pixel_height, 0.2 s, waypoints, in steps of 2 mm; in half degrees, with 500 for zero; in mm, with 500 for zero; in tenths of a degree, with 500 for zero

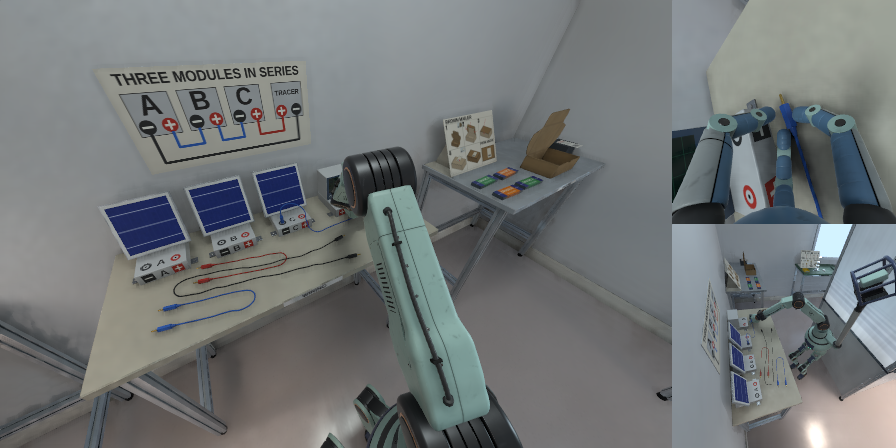R 112 563 769, 35 71 62, -36 71 -61, 24, tips 0 -20 146, 17 10 146, -18 10 146. Base. Camera 1443, 0 63 77, 100 0 0

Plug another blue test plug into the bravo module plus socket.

R361211439500515500497t500503500i497498499m503498498 B500500500
